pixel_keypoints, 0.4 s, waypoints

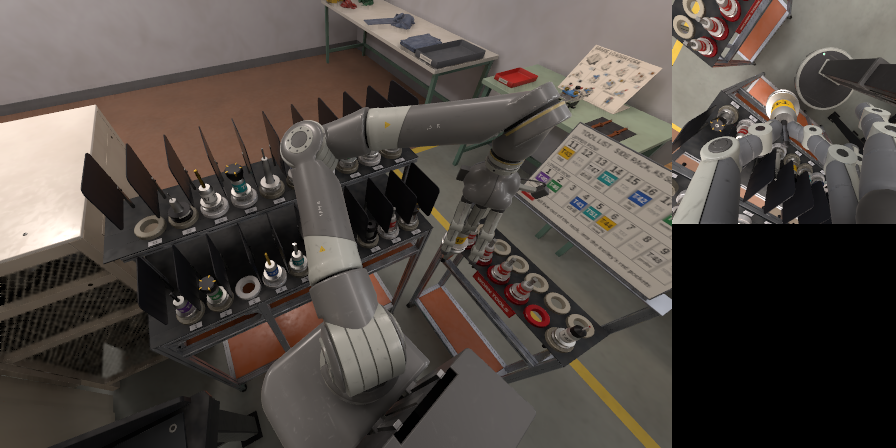R 319 -6 661, 1 61 79, -41 72 -55, 3, tips 0 -14 175, 30 96 176, 0 12 178, -30 94 177. Base. Head -40 52. Camera 1844, 0 -61 -79

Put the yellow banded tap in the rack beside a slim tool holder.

R592376418578439427578446432t500523488i500500500m500463477r500500500 B500500500
